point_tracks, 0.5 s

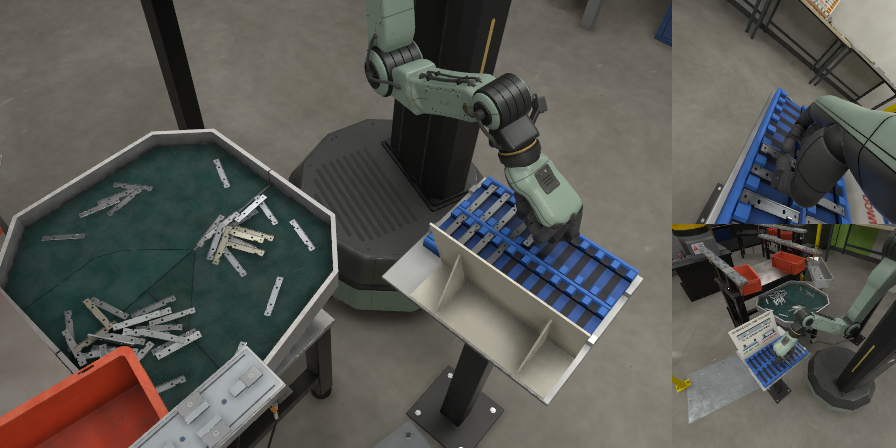R 355 15 1106, 3 60 80, 66 59 -47, 1, tips 22 41 129, 25 66 131, 8 55 76, -13 51 67. Base. Camera 1010, -1 -58 -81
0: (556.8, 186.5, 1.010)
1: (534.7, 227.8, 1.111)
2: (544.3, 234.9, 1.101)
3: (0.022, 0.041, 0.129)
4: (0.025, 0.066, 0.131)
5: (0.008, 0.055, 0.076)
6: (-0.013, 0.051, 0.067)
base: (0.000, 0.000, 0.000)

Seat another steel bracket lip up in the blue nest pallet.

0: (554.3, 191.1, 1.020)
1: (532.8, 231.9, 1.120)
2: (542.0, 238.7, 1.111)
3: (0.023, 0.044, 0.127)
4: (0.025, 0.063, 0.129)
5: (0.008, 0.054, 0.076)
